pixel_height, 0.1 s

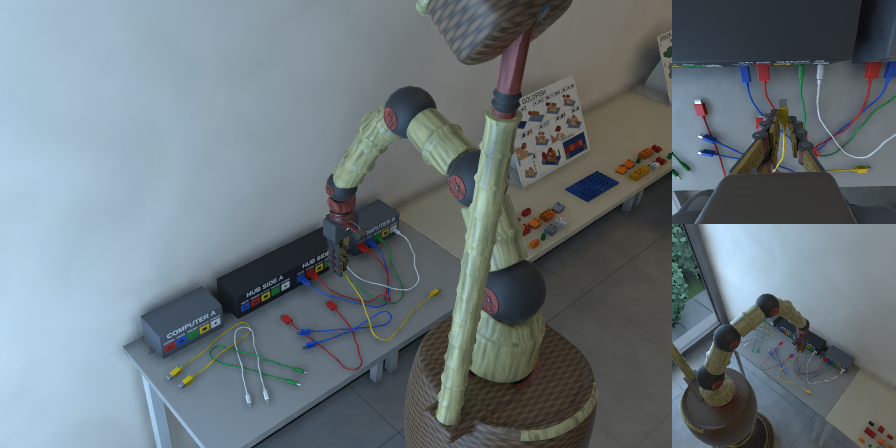R 44 1323 1533, 1 100 0, 75 0 66, 14. Base. Camera 1423, 2 61 79, 100 -3 0

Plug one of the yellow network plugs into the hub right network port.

R331269065501501501495 B500500500
